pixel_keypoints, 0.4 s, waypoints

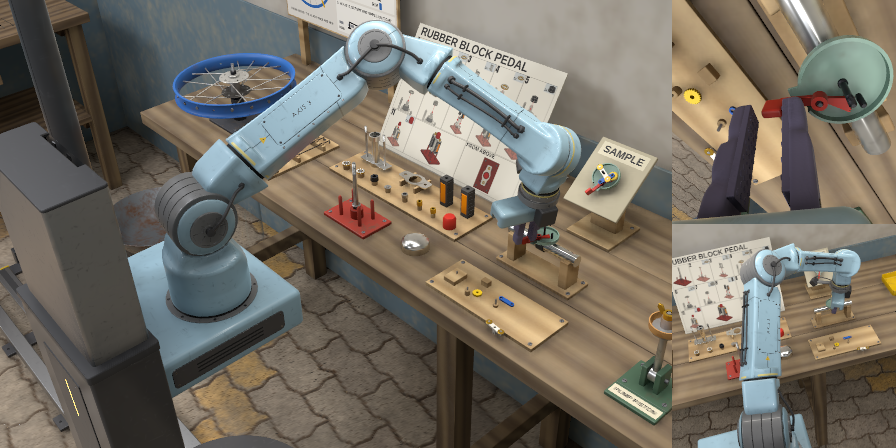R 347 18 1446, 1 72 70, 95 -23 22, 17. Camera 1768, -7 -82 -57

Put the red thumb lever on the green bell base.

R698423487
